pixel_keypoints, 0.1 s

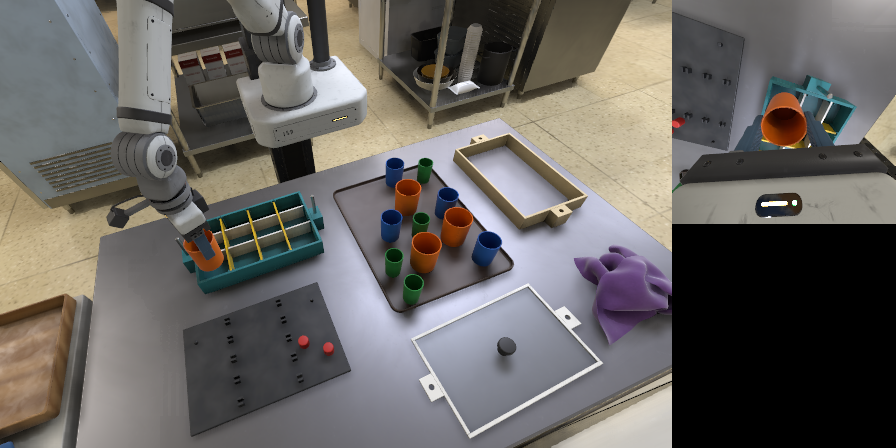R -274 41 688, 7 65 76, -68 -52 51, 57. Base. Camera 649, -7 -64 -76

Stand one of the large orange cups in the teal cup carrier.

R341473511374547514359520505 B500500500
